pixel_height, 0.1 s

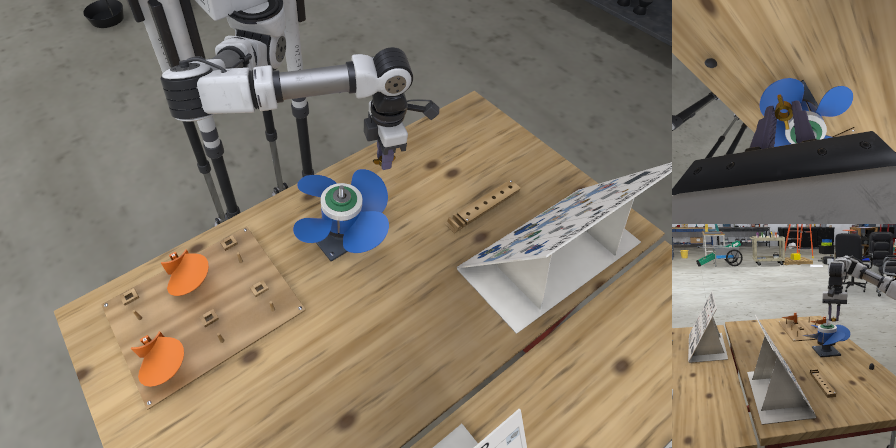R 96 741 689, 2 100 0, 24 0 -97, 23. Base. Camera 952, -1 82 57, 100 1 0

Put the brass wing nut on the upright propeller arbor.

R362161225500500501477 B500500500
